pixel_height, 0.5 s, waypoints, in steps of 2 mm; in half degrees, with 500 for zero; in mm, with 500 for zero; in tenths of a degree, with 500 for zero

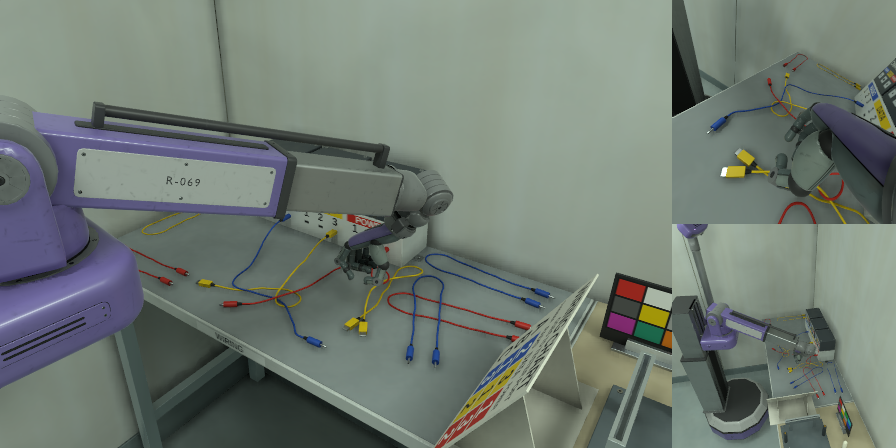R 34 595 894, -13 96 -26, -86 2 51, 6, tips 17 29 104, 18 66 105, 7 36 86, -9 31 79, -18 32 70. Base. Camera 1423, -1 46 89, 100 2 0

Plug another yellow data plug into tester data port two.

R364304399487454503499t500500500i500499500m500500500r500500500l501500500 B500500500
